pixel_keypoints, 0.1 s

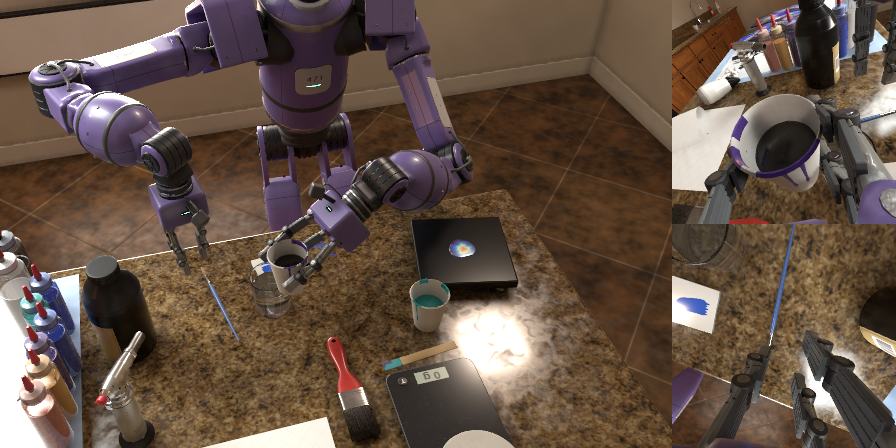R -289 57 1327, 3 74 67, -88 33 -33, 32. L -94 86 1222, -74 67 -1, -46 -50 73, 63. Camera 1042, -3 -74 -67

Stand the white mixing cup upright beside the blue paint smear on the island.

R345473500368534500343547500 L508488517452534517468568521
